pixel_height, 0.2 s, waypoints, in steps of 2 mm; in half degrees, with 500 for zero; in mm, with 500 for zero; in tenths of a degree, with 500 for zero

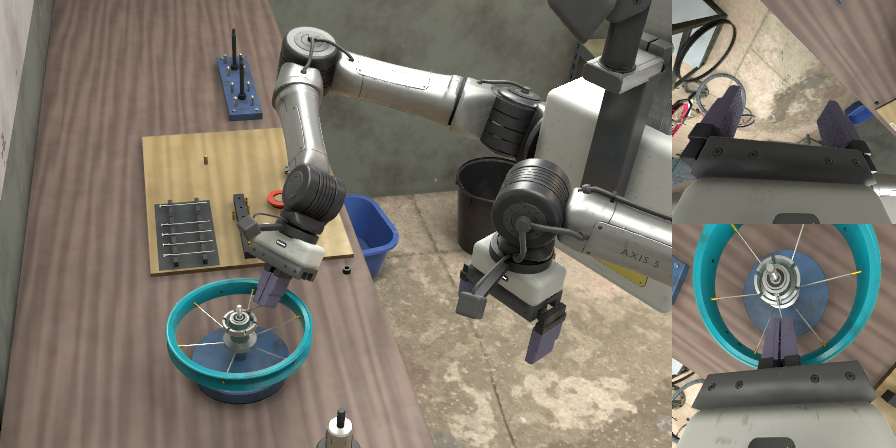R -65 877 989, -37 79 -49, -80 0 60, 0. L 230 690 748, 0 100 0, -64 0 77, 94. Base. Camera 1830, 3 60 80, 100 -5 0

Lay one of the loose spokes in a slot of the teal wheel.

R267297475504500497499 L504322570 B500500500
